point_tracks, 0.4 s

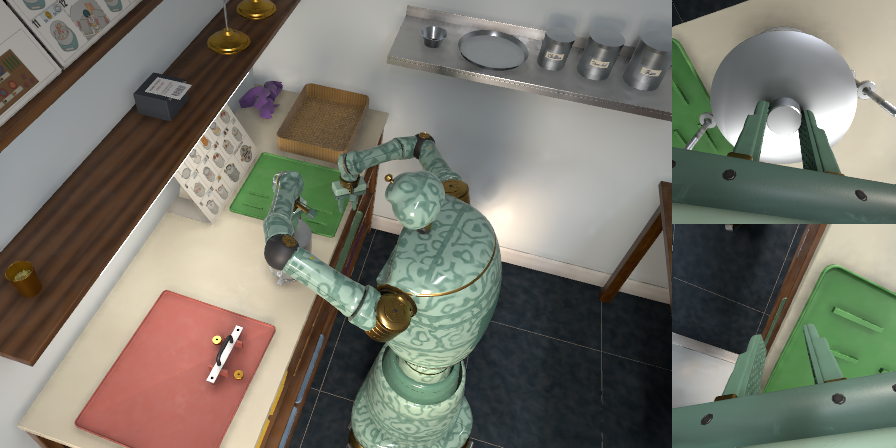R 41 -59 1997, -4 67 74, -94 22 -25, 38. L -149 22 1804, -4 66 75, -72 50 -48, 31. Base. Camera 1556, 4 -66 -75
0: (348.4, 182.1, 1.907)
1: (354.2, 204.7, 2.004)
2: (338.8, 208.2, 1.990)
10: (287.6, 204.0, 1.715)
11: (282.3, 233.8, 1.792)
12: (294.3, 225.8, 1.817)
base: (0.000, 0.000, 0.000)

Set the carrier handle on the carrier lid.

0: (348.4, 182.1, 1.907)
1: (354.2, 204.8, 2.004)
2: (338.8, 208.3, 1.990)
10: (287.5, 203.4, 1.713)
11: (280.5, 234.4, 1.787)
12: (295.9, 224.2, 1.818)
